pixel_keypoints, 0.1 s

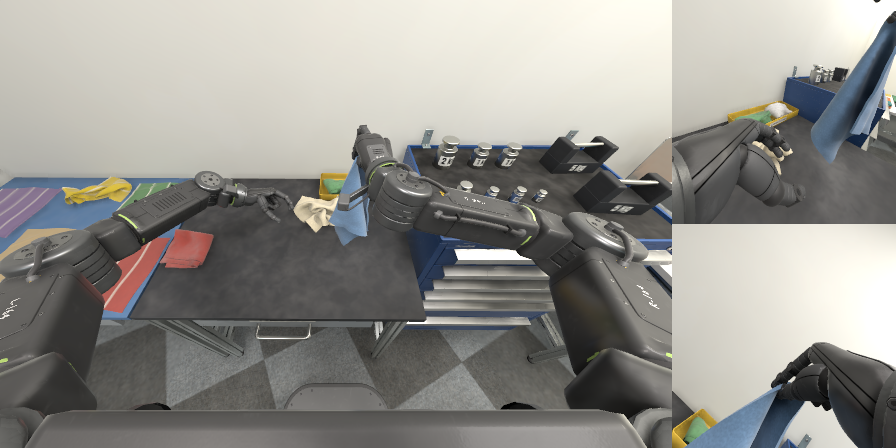R 49 -143 490, -12 -9 99, -12 -99 -10, 14, tips 8 41 104, 20 45 106, 4 89 106, -8 35 48, -18 34 44. L -153 -32 658, 66 71 25, -50 66 -55, 44, tips 13 -11 105, 20 -67 105, 5 -68 105, -8 -34 56, -18 -33 50. Base. Head 0 50. Camera 1447, 0 -64 -77

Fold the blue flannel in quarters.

R537380500522408498520395501t506514494i498487495m500499500r500500500l500500500 L417436500439494496455471504t500500500i500500500m500500500r500500501l500500499 B500500500 E501500
